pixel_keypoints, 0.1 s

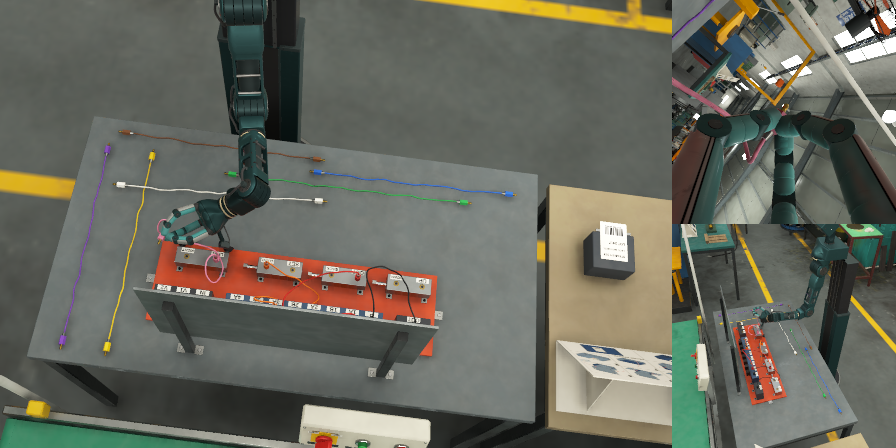R -418 31 1850, -86 44 -27, 23 -14 -96, 0, tips 0 -12 151, 0 0 146, -11 6 151. Base. Camera 1927, 6 -38 -92

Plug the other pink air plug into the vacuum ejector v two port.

R373484499332522496332522500t500514492i491495493m519489487 B500500500
